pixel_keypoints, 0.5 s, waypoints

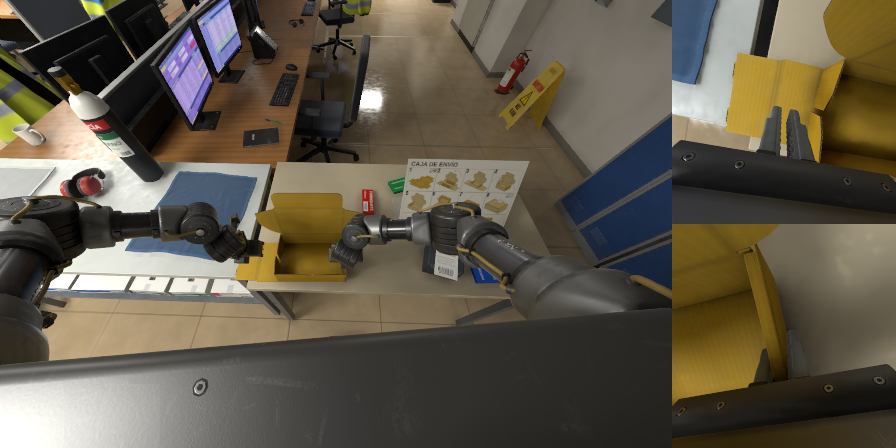R 32 126 860, 0 22 98, 100 1 0, 9. L -277 93 773, 1 21 98, 100 2 -1, 8. Base. Head -4 57. Camera 813, 0 -54 -84

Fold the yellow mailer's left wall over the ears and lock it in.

R509546508505548508509548508 L382516604399539572395539572 B500500500
